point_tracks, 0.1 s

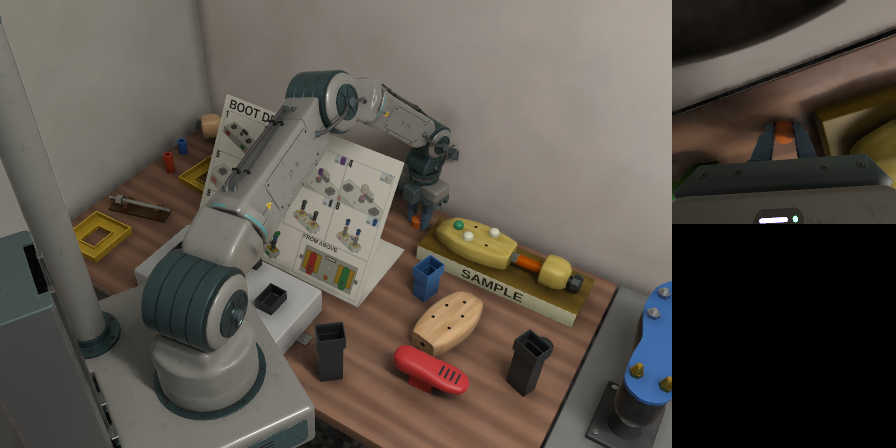R 182 -10 1544, -1 73 68, 68 51 -53, 26. Base. Camera 1059, 1 -73 -68
0: (422.7, 176.1, 1.462)
1: (409.7, 213.2, 1.556)
2: (425.3, 223.7, 1.532)
base: (0.000, 0.000, 0.000)

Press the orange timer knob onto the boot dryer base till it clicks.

0: (423.3, 167.3, 1.446)
1: (411.9, 206.4, 1.537)
2: (424.3, 214.7, 1.518)
